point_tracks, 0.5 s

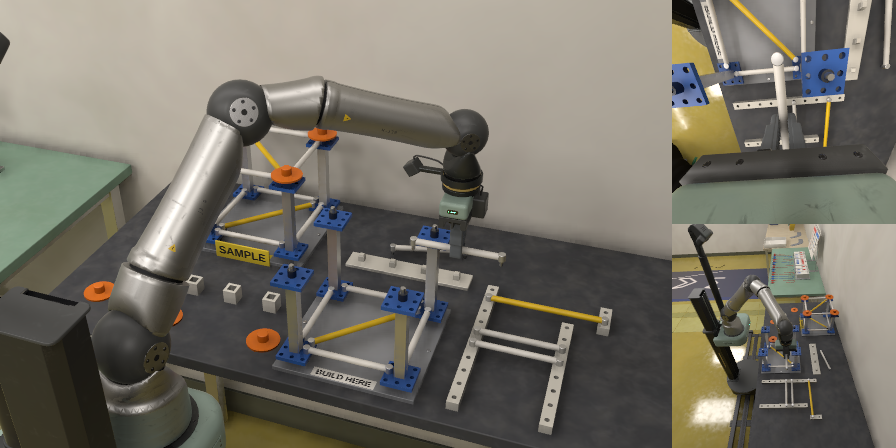R 213 42 1432, 3 84 54, 35 -51 78, 11. Base. Camera 1032, -2 -84 -54
0: (460.1, 187.7, 1.368)
1: (454.4, 251.7, 1.420)
2: (458.5, 242.3, 1.444)
base: (0.000, 0.000, 0.000)

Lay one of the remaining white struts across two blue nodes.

0: (407.4, 145.8, 1.408)
1: (404.3, 208.2, 1.464)
2: (407.5, 202.7, 1.480)
